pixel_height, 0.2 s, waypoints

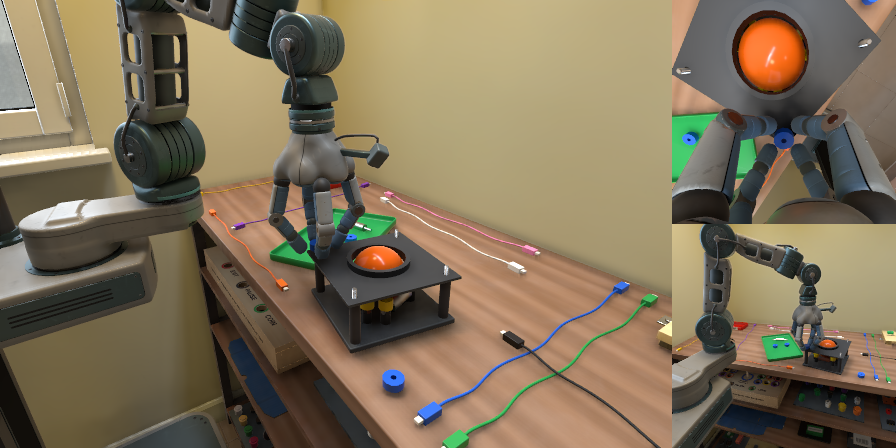R -34 248 537, 0 100 0, -97 0 -23, 32, tips 0 -25 157, 25 0 158, 0 26 158, -25 0 157. Base. Camera 345, -1 38 92, 100 3 0

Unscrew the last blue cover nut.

R317239098500500500501t500500500i500500500m500499500
